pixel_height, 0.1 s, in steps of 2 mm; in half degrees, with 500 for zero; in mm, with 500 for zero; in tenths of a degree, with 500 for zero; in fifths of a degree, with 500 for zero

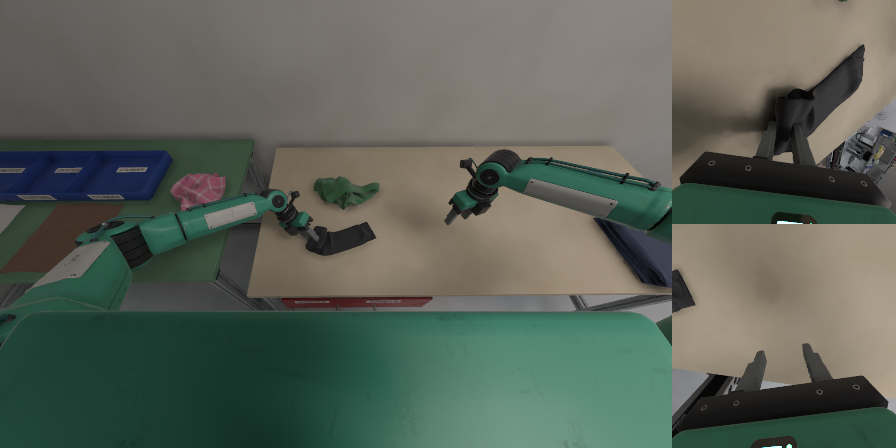R 382 586 396, -1 100 0, 94 0 35, 54. L -86 722 400, 54 82 -19, 77 -57 -28, 22. Base. Head 0 57. Camera 1546, 0 84 54, 100 0 0

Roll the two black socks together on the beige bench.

R456217480 L312237412497500492497 B500500500 E500500
